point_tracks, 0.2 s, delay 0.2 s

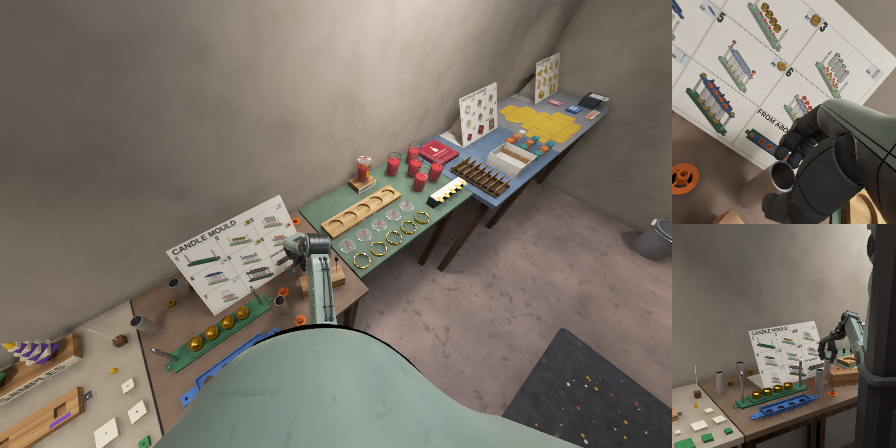R -148 140 930, 0 63 78, -61 -61 50, 43, tips 20 25 149, 31 87 150, 8 87 150, -13 48 80. Base. Camera 923, 0 -63 -78
0: (292.4, 241.6, 0.836)
1: (301.0, 265.0, 0.914)
2: (292.3, 253.8, 0.945)
3: (0.020, 0.025, 0.149)
4: (0.031, 0.087, 0.150)
5: (0.008, 0.087, 0.150)
6: (-0.013, 0.048, 0.080)
base: (0.000, 0.000, 0.000)

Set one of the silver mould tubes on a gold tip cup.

0: (292.7, 243.0, 0.843)
1: (300.3, 264.8, 0.924)
2: (293.5, 256.1, 0.948)
3: (0.020, 0.032, 0.149)
4: (0.031, 0.080, 0.150)
5: (0.008, 0.080, 0.150)
